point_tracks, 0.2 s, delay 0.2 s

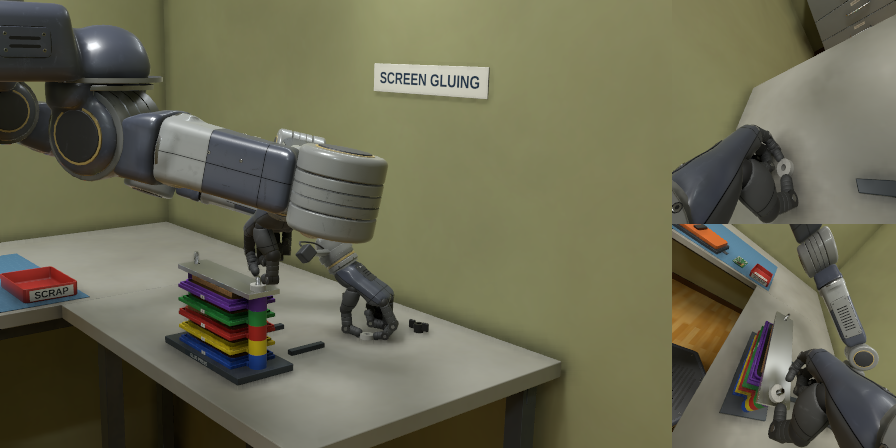R -114 89 1274, -2 98 21, -39 -19 90, 20, tips 16 23 106, 17 71 107, 6 44 71, -10 40 62, -21 39 57. L 58 207 1480, -2 98 20, -93 -9 35, 10, tips 18 -29 106, 18 -63 107, 6 -44 72, -10 -40 63, -21 -39 57. Base. Camera 500, 2 -98 -20
0: (260.4, 204.1, 1.249)
1: (264.8, 284.7, 1.255)
2: (256.5, 277.9, 1.292)
3: (0.016, 0.023, 0.106)
4: (0.017, 0.071, 0.107)
5: (0.006, 0.044, 0.071)
6: (-0.010, 0.040, 0.062)
7: (-0.021, 0.039, 0.057)
10: (369.1, 274.0, 1.455)
11: (359.5, 338.1, 1.485)
12: (375.3, 340.4, 1.474)
13: (0.018, -0.029, 0.106)
14: (0.018, -0.063, 0.107)
15: (0.006, -0.044, 0.072)
16: (-0.010, -0.040, 0.063)
17: (-0.021, -0.039, 0.057)
base: (0.000, 0.000, 0.000)

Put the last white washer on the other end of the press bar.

0: (260.0, 189.5, 1.244)
1: (264.3, 270.5, 1.250)
2: (256.1, 264.1, 1.286)
3: (0.017, 0.022, 0.107)
5: (0.006, 0.044, 0.074)
6: (-0.010, 0.040, 0.064)
7: (-0.021, 0.039, 0.059)
10: (369.6, 261.5, 1.451)
11: (362.5, 326.4, 1.479)
12: (373.2, 327.9, 1.472)
13: (0.019, -0.038, 0.103)
14: (0.020, -0.053, 0.104)
15: (0.006, -0.044, 0.067)
16: (-0.010, -0.040, 0.059)
17: (-0.020, -0.040, 0.055)
